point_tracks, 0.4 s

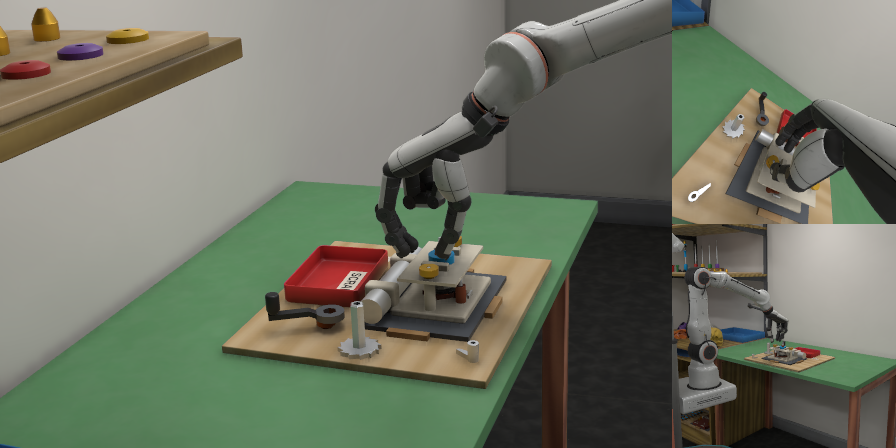R 124 27 1448, 5 94 35, -90 -11 43, 32, tips 21 40 176, 34 95 177, 9 93 178, -14 57 93, -30 56 84. Base. Camera 659, -6 -94 -34
0: (422.1, 160.1, 1.407)
1: (441.7, 244.7, 1.437)
2: (406.6, 240.3, 1.460)
3: (0.021, 0.040, 0.176)
4: (0.034, 0.095, 0.177)
5: (0.009, 0.093, 0.178)
6: (-0.014, 0.057, 0.093)
7: (-0.030, 0.056, 0.084)
base: (0.000, 0.000, 0.000)

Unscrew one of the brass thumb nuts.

0: (425.5, 162.0, 1.410)
1: (446.0, 246.5, 1.439)
2: (410.4, 242.7, 1.461)
3: (0.022, 0.039, 0.177)
4: (0.033, 0.094, 0.178)
6: (-0.015, 0.057, 0.094)
7: (-0.030, 0.057, 0.084)
